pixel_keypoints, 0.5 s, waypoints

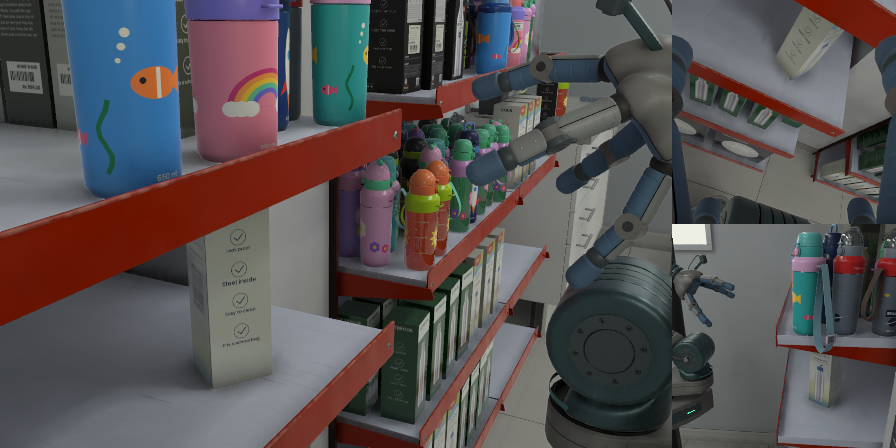R 172 -42 596, -70 46 55, 62 0 79, 160, tips 0 -93 158, 93 0 158, 0 93 158, -93 0 158. Camera 442, 1 -96 -29

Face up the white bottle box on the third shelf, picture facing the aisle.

R805541569
